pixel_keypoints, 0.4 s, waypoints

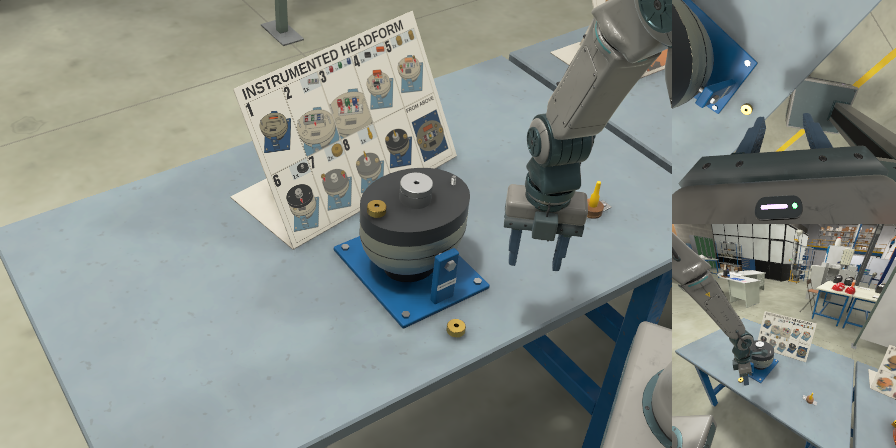R 300 52 1326, 0 75 67, 98 12 -14, 54. Base. Camera 1079, 1 -75 -66

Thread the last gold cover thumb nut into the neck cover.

R684487516657591498689559531
